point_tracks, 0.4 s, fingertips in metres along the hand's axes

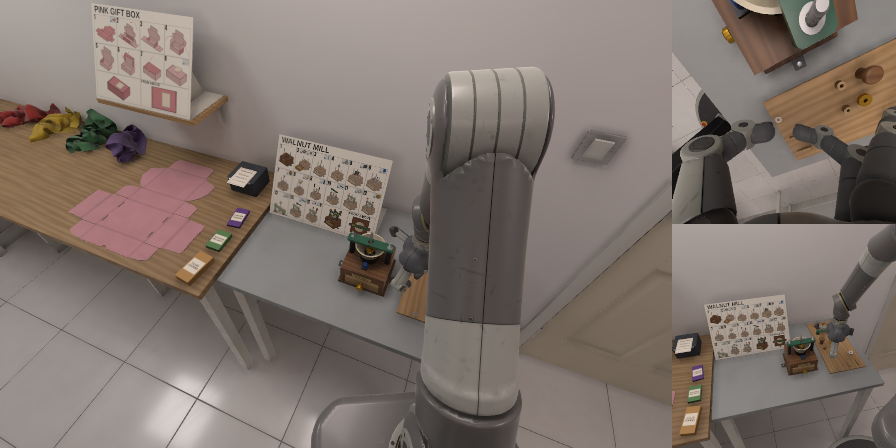R 215 161 903, 0 67 74, 78 -47 42, 21, tips 0 -23 158, 30 125 157, 0 21 160, -30 120 161. Base. Camera 900, 0 -67 -74
0: (419.1, 254.6, 0.814)
1: (405.9, 283.9, 0.895)
2: (415.8, 276.0, 0.912)
3 thumb: (0.000, -0.023, 0.158)
4 index: (0.030, 0.125, 0.157)
5 middle: (0.000, 0.021, 0.160)
6 ring: (-0.030, 0.120, 0.161)
base: (0.000, 0.000, 0.000)

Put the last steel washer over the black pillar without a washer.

0: (423.4, 282.5, 0.846)
1: (410.8, 308.8, 0.926)
2: (419.2, 299.9, 0.945)
4 index: (0.030, 0.126, 0.156)
6 ring: (-0.030, 0.124, 0.157)
